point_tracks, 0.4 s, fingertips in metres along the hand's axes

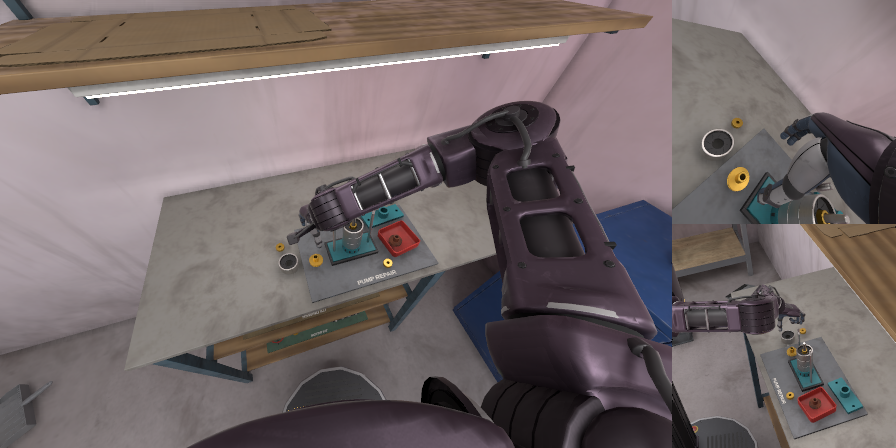R -61 22 575, 1 62 78, -46 -69 56, 67, tips 12 -1 104, 20 79 106, 5 79 105, -8 34 55, -18 32 50. Base. Head -7 52. Camera 1521, 0 -62 -78
0: (306.2, 198.3, 0.481)
1: (318.3, 244.1, 0.551)
2: (304.7, 219.7, 0.600)
3 thumb: (0.012, -0.001, 0.104)
4 index: (0.020, 0.079, 0.106)
5 middle: (0.005, 0.079, 0.105)
6 ring: (-0.008, 0.034, 0.055)
7 little: (-0.018, 0.032, 0.050)
base: (0.000, 0.000, 0.000)
head: (-0.122, 0.901)

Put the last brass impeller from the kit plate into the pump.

0: (309.6, 222.1, 0.545)
1: (320.1, 260.4, 0.615)
2: (307.5, 237.3, 0.663)
3 thumb: (0.013, -0.001, 0.104)
4 index: (0.020, 0.080, 0.105)
5 middle: (0.005, 0.080, 0.105)
7 little: (-0.018, 0.033, 0.049)
